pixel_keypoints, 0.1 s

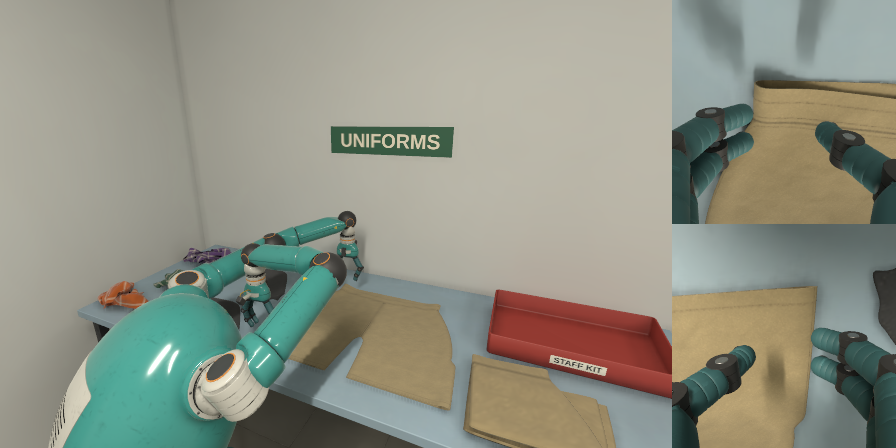R -241 315 1177, 3 95 32, -89 -12 45, 40, tips 0 -30 145, 12 28 147, -12 28 147. L 49 208 1480, 3 95 31, 89 12 -45, 45, tips 0 32 145, 12 -30 146, -12 -30 146. Base. Camera 735, -3 -95 -32

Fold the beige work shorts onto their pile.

R421597500433650499416642502t500500500i500500500m500500500 L511535500519579499503573502t500500500i500500500m500500500 B500500500
